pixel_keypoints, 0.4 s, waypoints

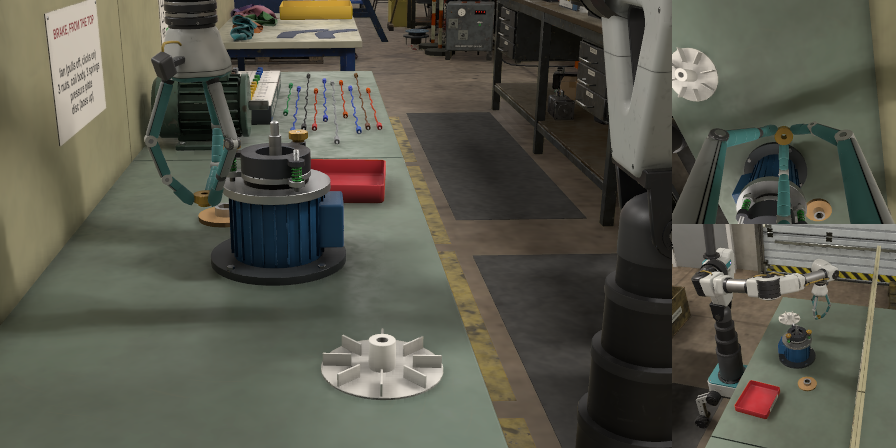R -162 -37 1061, 2 94 33, -71 -22 67, 22, tips 0 -17 199, 15 8 199, -16 9 199. Base. Camera 466, -1 -95 -32

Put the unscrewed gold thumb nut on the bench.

R308425463313576465320563463t500514496i484491494m518488493 B500500500
